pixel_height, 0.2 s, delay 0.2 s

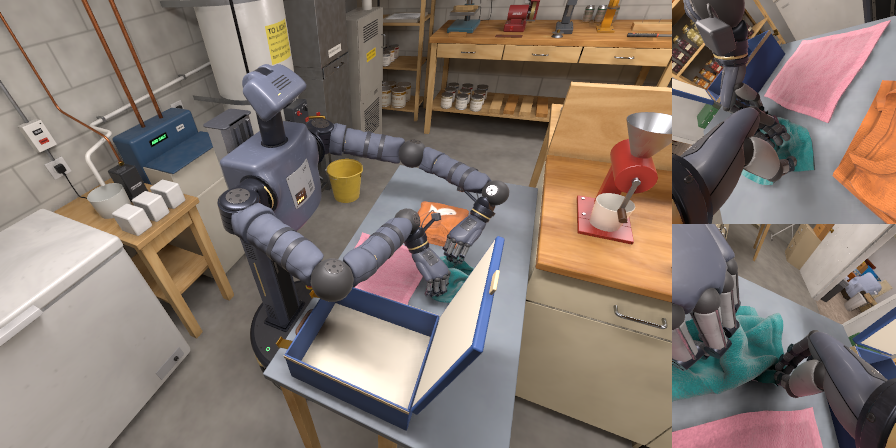R 222 819 658, 2 100 -3, 59 -4 -81, 0, tips 16 41 123, 21 55 125, 4 56 125, -12 51 122, -28 54 109. L 308 805 778, -5 100 -3, 84 6 55, 26, tips 15 -26 124, 21 -67 125, 4 -68 125, -13 -68 122, -28 -70 109. Base. Camera 854, -6 64 77, 100 9 0

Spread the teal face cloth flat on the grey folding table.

R432285047500489500501t500507497i499496499m500498499r500500500l500500500 L456248059500497500509t500505500i500495500m500496500r500495500l500496500 B500500500
